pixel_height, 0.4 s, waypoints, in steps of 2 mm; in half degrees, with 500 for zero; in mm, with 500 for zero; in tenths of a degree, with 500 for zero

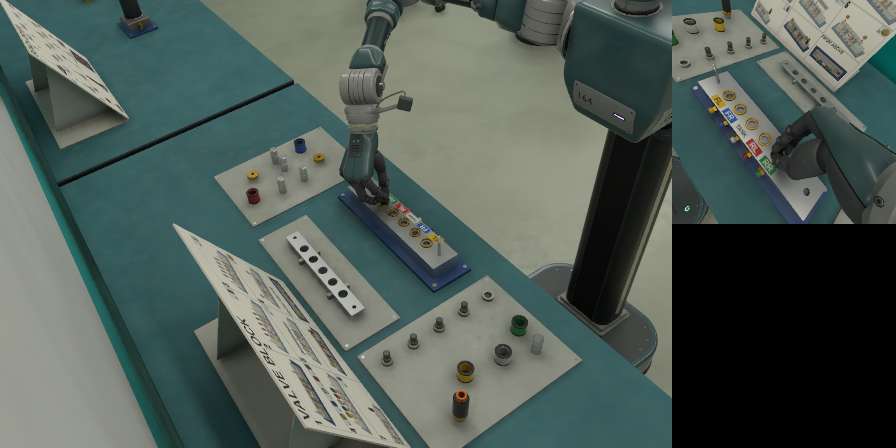R 3 866 926, 33 94 -2, -50 16 -85, 1, tips 16 36 125, 24 49 125, 5 55 125, -10 42 57, -22 42 52. Base. Camera 1733, -8 71 70, 99 11 0

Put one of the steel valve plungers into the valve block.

R383196429502500527499t499509497i499500500m501496499r500500500l500500500 B499499500
